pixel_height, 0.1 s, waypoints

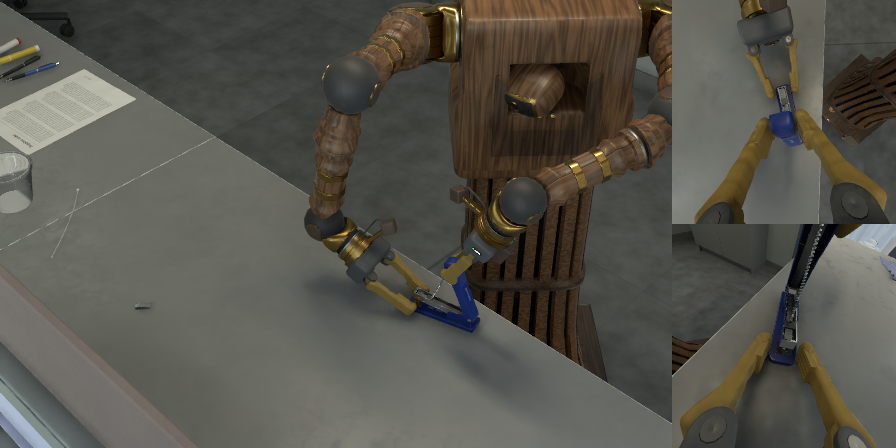R 82 1280 1360, 74 50 -45, -52 0 -85, 33. L 152 1174 1318, -44 86 26, 51 0 86, 26. Camera 1298, -3 63 78, 100 4 0

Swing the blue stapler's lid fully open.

R412297017500501500467 L474270129500500499495
